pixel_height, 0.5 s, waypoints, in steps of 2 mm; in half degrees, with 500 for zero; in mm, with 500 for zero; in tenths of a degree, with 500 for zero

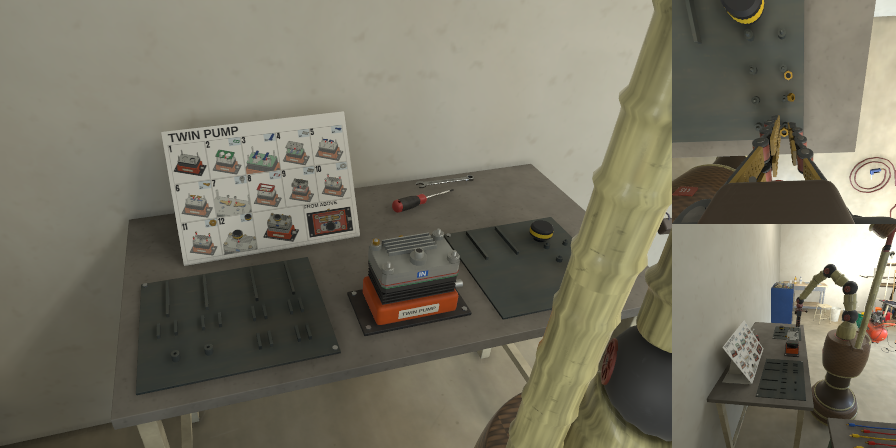R 586 728 853, 0 100 0, 97 0 26, 12. Base. Camera 1582, 0 59 81, 100 0 0

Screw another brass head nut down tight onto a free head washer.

R585254450500435500496 B500500500
